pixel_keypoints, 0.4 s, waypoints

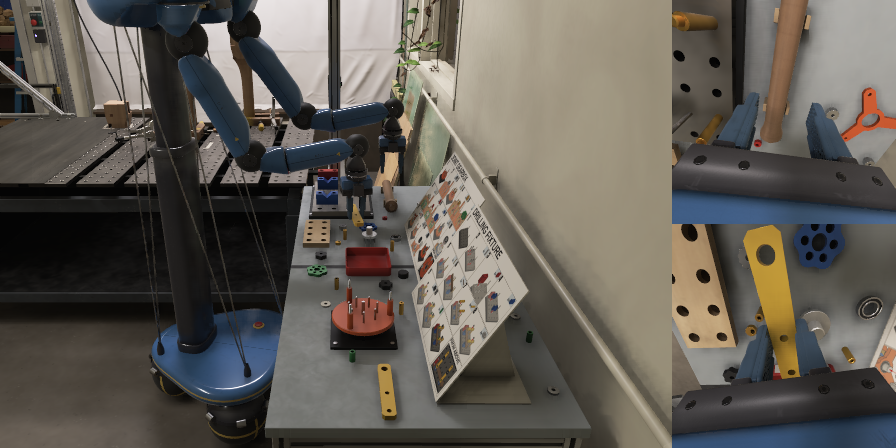R 63 -31 1788, 0 91 41, 99 -6 14, 28. L 204 -201 2070, 1 91 41, 100 0 -1, 55. Base. Camera 798, 0 -91 -41

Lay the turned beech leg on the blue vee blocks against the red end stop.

R519430500515484501522483499 L553411520562456519542456519 B500500500
